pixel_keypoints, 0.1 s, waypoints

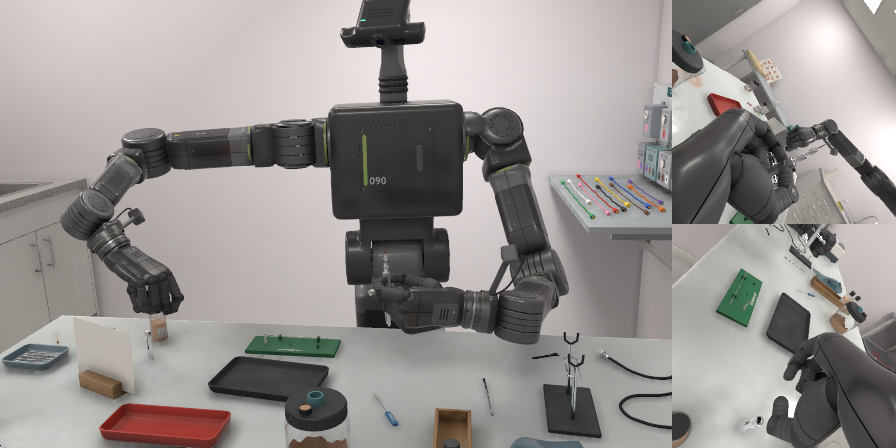R -320 168 1106, 12 97 21, 91 -2 -41, 10, tips 17 29 106, 18 64 108, 7 44 72, -10 42 62, -21 39 56. L 73 89 994, -70 -31 64, 71 -20 67, 0, tips 18 -35 106, 19 -55 108, 7 -45 63, -10 -43 56, -22 -42 51. Base. Camera 502, -4 -97 -24

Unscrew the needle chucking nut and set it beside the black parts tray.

R359485460364584461377584463t500501500i500500500m499500502r500500503l500500502 L604623499548578500540583500t502480488i505521482m500501500r500501501l501500500 B500500500
